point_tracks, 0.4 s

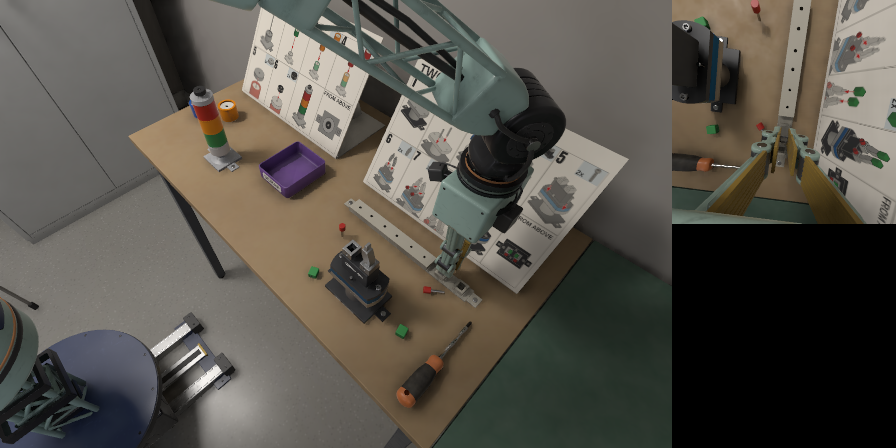R 220 73 723, 2 60 80, 73 -56 40, 13. Base. Camera 687, -1 -60 -80
0: (465.8, 224.0, 0.627)
1: (444.3, 266.3, 0.717)
2: (454.5, 256.1, 0.730)
base: (0.000, 0.000, 0.000)

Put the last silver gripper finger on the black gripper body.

0: (467.4, 211.1, 0.598)
1: (446.8, 254.8, 0.690)
2: (453.3, 248.4, 0.698)
